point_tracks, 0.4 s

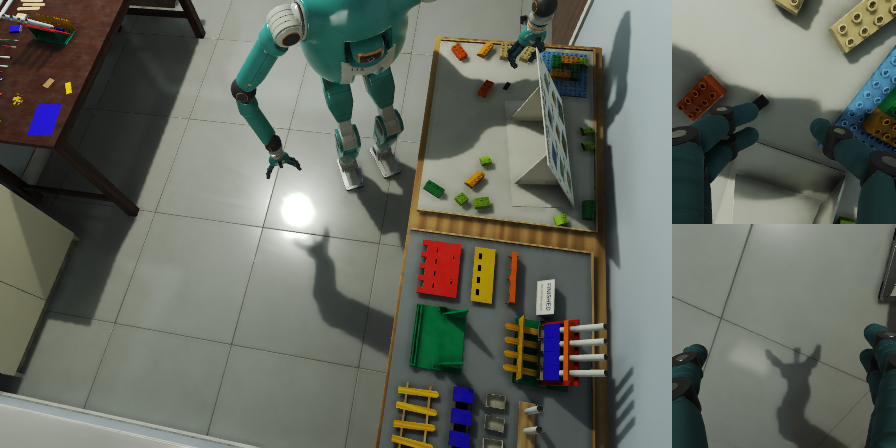R -240 -241 2294, 10 41 91, 95 -32 4, 126, tips 0 -75 146, 12 74 147, -12 74 147. L 649 -568 1739, 5 43 90, 97 -22 6, 43, tips 0 31 145, 12 -29 147, -12 -29 147. Base. Camera 2304, -10 -40 -91
0: (277.4, 156.5, 2.185)
1: (267.5, 175.4, 2.291)
2: (297.8, 165.3, 2.297)
3: (0.000, -0.075, 0.146)
4: (0.012, 0.074, 0.147)
5: (-0.012, 0.074, 0.147)
10: (532.5, 32.8, 1.631)
11: (530.4, 57.6, 1.741)
12: (513.1, 61.3, 1.737)
13: (0.000, 0.031, 0.145)
14: (0.012, -0.029, 0.147)
15: (-0.012, -0.029, 0.147)
base: (0.000, 0.000, 0.000)

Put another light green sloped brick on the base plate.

0: (277.4, 156.5, 2.185)
1: (267.4, 175.4, 2.291)
2: (297.7, 165.2, 2.298)
10: (508.0, 41.8, 1.629)
11: (507.5, 70.1, 1.732)
12: (490.3, 63.3, 1.747)
14: (0.012, -0.030, 0.146)
15: (-0.012, -0.029, 0.146)
